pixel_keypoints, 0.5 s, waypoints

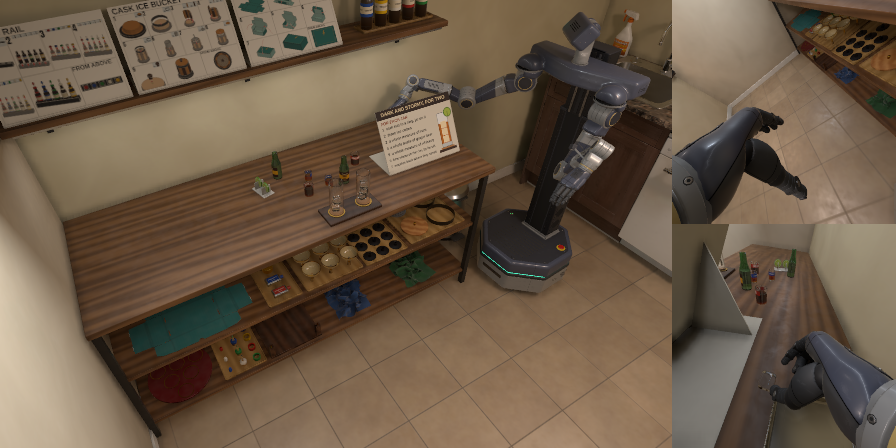R 320 -517 2441, 13 97 22, -96 18 -21, 23, tips 15 21 124, 15 73 125, 7 43 74, -10 40 66, -21 39 59. L 961 -119 1984, 0 72 69, 86 -35 36, 96, tips 15 12 123, 21 -106 124, 4 -106 125, -13 -107 122, -28 -104 102. Base. Camera 1328, -3 -74 -67

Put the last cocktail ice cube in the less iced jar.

R558331506563366505558367506t500500500i500500500m500500500r500500500l500500500 L733423500 B500500500
